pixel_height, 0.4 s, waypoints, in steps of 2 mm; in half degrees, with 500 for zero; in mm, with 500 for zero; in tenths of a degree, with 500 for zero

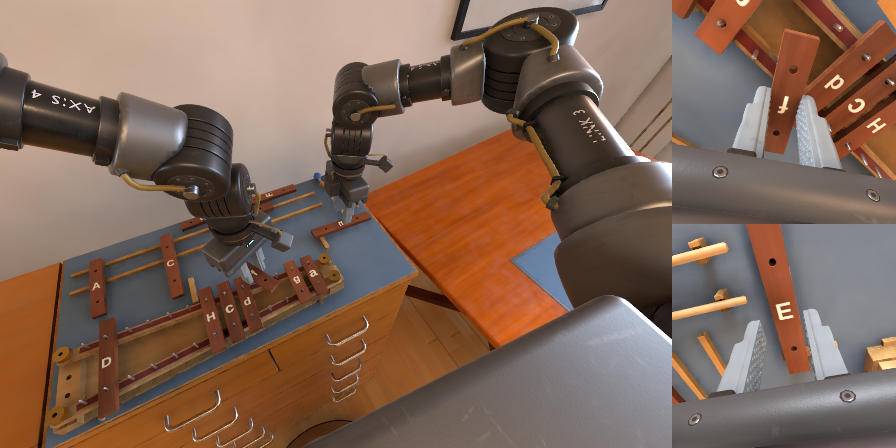R 16 513 474, -6 100 -3, 45 0 -89, 33. L -157 481 294, 0 100 1, -55 0 -84, 23. Base. Camera 1522, 0 76 65, 100 0 0

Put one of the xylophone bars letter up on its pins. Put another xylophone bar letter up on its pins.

R342212505500500500500 L278277518500558500477 B500500500
